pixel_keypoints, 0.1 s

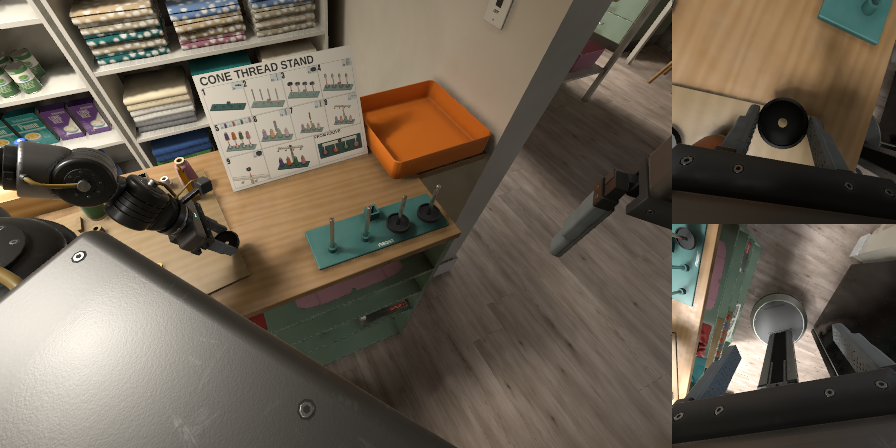R 272 42 285, 0 58 81, 87 40 -28, 110. L -251 35 705, 41 34 85, 50 69 -52, 56. Base. Head 29 54. Camera 1524, 0 -59 -81

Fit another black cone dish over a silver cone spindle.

R901426506 L368463497413507509399481497 B500500500
